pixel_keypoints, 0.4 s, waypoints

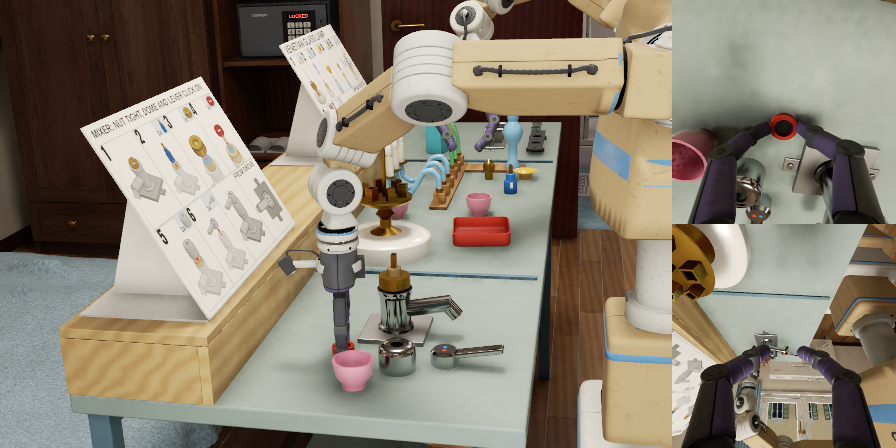R 229 -142 1641, -9 96 -28, 97 2 -24, 30, tips 0 -24 146, 0 23 147. L 11 174 1359, 5 95 30, 4 -30 95, 26, tips 0 21 146, 0 -21 146. Base. Camera 589, -5 -95 -30

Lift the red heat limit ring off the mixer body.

R631286500612379501643378500t500501499i500501500 L501559500506667495505681505t500498499i500502500 B501500499
